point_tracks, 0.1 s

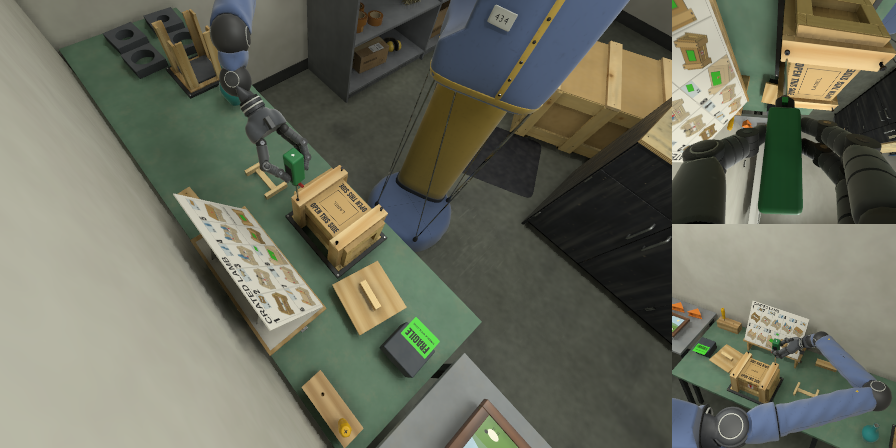R -120 -154 852, 50 79 36, 72 -61 33, 36, tips 0 -30 176, 15 28 178, -15 29 177. Base. Camera 1059, 6 -43 -90
0: (267.8, 130.4, 0.809)
1: (284.7, 174.1, 0.843)
2: (300.0, 163.2, 0.861)
3: (0.000, -0.030, 0.176)
4: (0.015, 0.028, 0.178)
5: (-0.015, 0.029, 0.177)
base: (0.000, 0.000, 0.000)

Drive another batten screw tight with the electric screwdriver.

0: (270.0, 128.7, 0.787)
1: (289.3, 172.2, 0.823)
2: (300.9, 164.0, 0.837)
3: (0.000, -0.008, 0.169)
4: (0.015, 0.012, 0.172)
5: (-0.015, 0.012, 0.173)
